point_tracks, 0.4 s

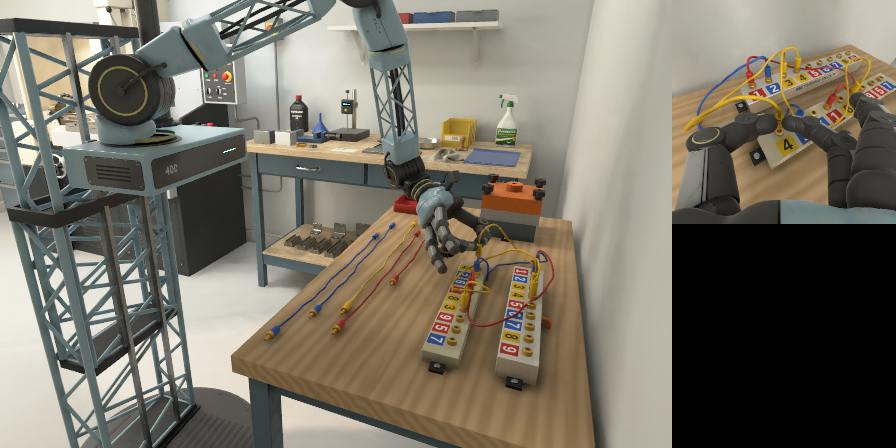R 309 50 999, 49 68 -55, -84 19 -51, 4, tips 0 -20 159, 30 93 176, 0 7 163, -30 94 177. Base. Camera 1350, 0 -94 -35
0: (441.1, 209.9, 1.065)
1: (478.4, 244.5, 1.005)
2: (471.0, 246.9, 0.993)
3: (0.000, -0.020, 0.159)
4: (0.030, 0.093, 0.176)
5: (0.000, 0.007, 0.163)
6: (-0.030, 0.094, 0.177)
base: (0.000, 0.000, 0.000)

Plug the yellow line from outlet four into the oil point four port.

0: (441.8, 213.0, 1.065)
1: (478.2, 248.5, 1.005)
2: (472.0, 250.4, 0.995)
3: (0.000, -0.009, 0.153)
5: (0.000, -0.011, 0.152)
